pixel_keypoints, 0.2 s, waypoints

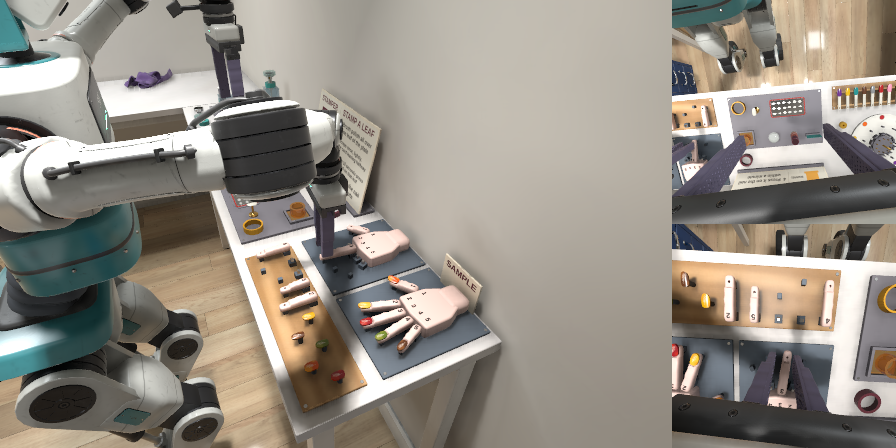R -25 45 785, 0 80 59, -33 -56 76, 28. L -248 -295 887, 0 81 59, -46 -52 72, 128. Base. Camera 556, 0 -81 -59

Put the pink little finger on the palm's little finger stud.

R477464463483548466475527467 L387233500 B500500500
